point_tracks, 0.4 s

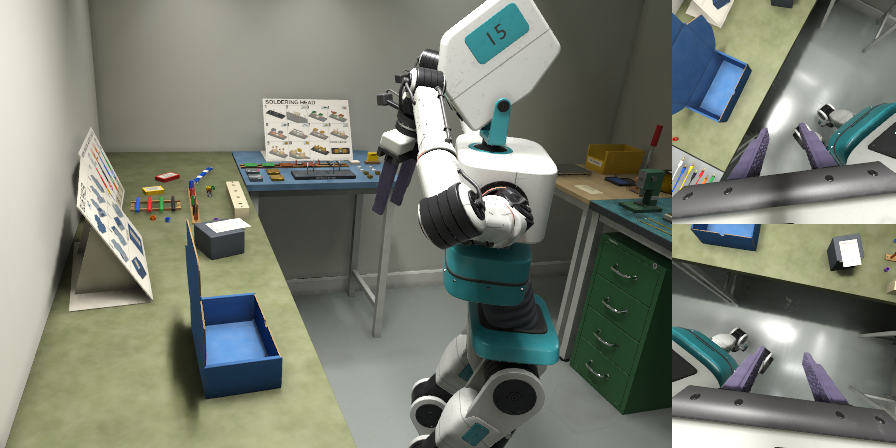R 184 -191 1625, -29 93 23, -33 -33 88, 69. L 108 -44 1218, -22 81 54, 63 -31 72, 55. Base. Camera 1564, 6 -93 -36
0: (415.3, 111.8, 1.598)
1: (408.6, 157.6, 1.586)
2: (394.6, 150.4, 1.665)
10: (403.2, 150.9, 1.153)
11: (397.1, 196.8, 1.245)
12: (376.6, 207.0, 1.191)
base: (0.000, 0.000, 0.000)

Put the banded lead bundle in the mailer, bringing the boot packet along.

0: (415.0, 111.8, 1.597)
1: (408.4, 157.7, 1.586)
2: (394.4, 150.5, 1.665)
10: (403.2, 150.9, 1.153)
11: (397.0, 196.8, 1.244)
12: (376.5, 207.0, 1.190)
base: (-0.055, 0.005, -0.167)
